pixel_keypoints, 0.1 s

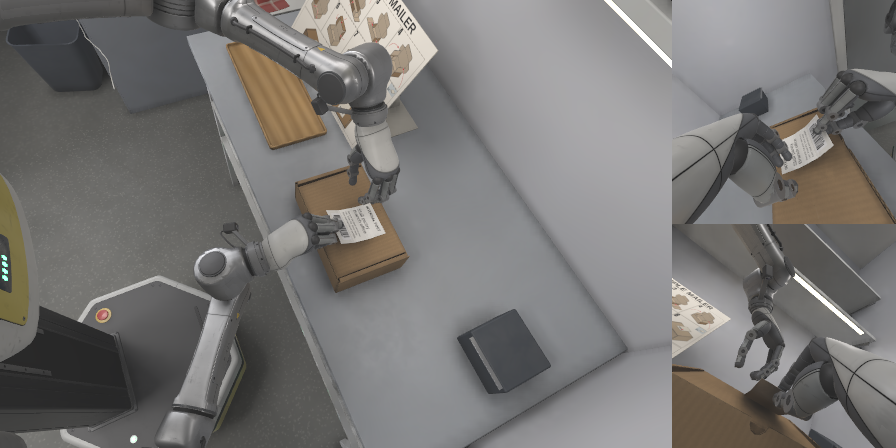R 0 6 783, 76 -9 64, 54 -47 -70, 0, tips 17 44 134, 18 55 135, 7 48 68, -11 46 60. L 47 -71 808, -24 45 86, -56 -78 26, 27, tips 15 -29 134, 25 -72 136, 6 -72 135, -11 -73 131. Base. Camera 1622, 10 -41 -90

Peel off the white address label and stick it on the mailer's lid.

R447514503496509503502502503t501510496i502491497m500500500r500500500 L550421489522456491537487489t500500499i500500500r500500500 B500500500
